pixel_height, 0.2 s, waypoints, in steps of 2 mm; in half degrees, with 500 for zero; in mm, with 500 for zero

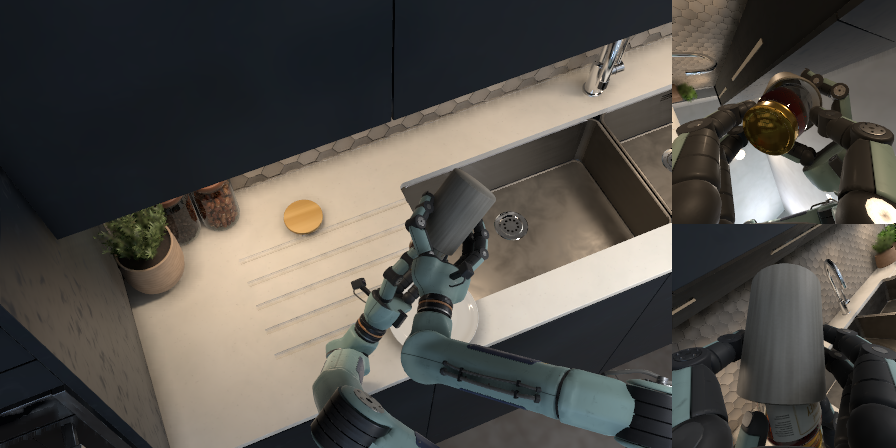R 142 1196 717, 21 2 98, 76 62 -18, 85, tips 0 -55 176, 15 54 178, -15 51 178. L 97 1259 676, 56 -66 50, -49 -76 -43, 65, tips 0 44 177, 15 -44 178, -15 -42 178. Camera 2460, -5 86 51, 100 6 0

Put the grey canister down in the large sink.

R449215633500500500485t500532495i500473496m500474496 L425251602500500500484t500489498i500510499m500509499
